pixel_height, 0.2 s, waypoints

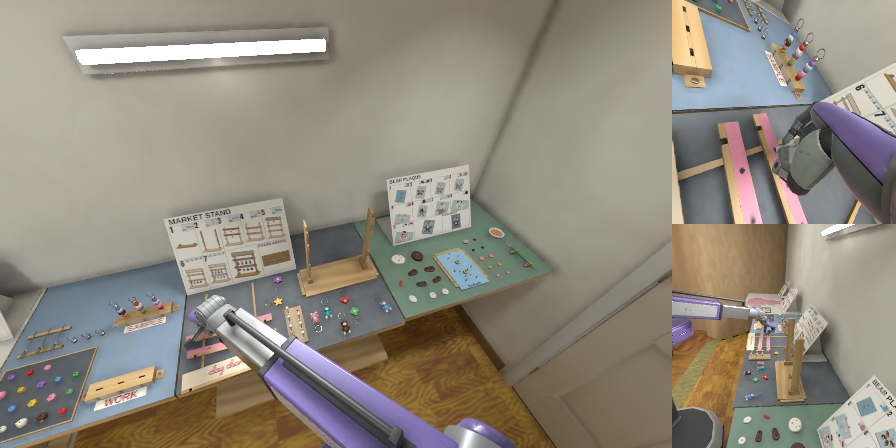R -429 850 406, 1 100 -2, -85 2 53, 0, tips 18 38 104, 19 55 103, 7 33 76, -8 29 68, -17 31 61. Base. Camera 877, 0 67 74, 100 0 0

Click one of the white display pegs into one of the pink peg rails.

R205330023494499495500t500502499i500497498m500500500r500500499l501500501 B500500500
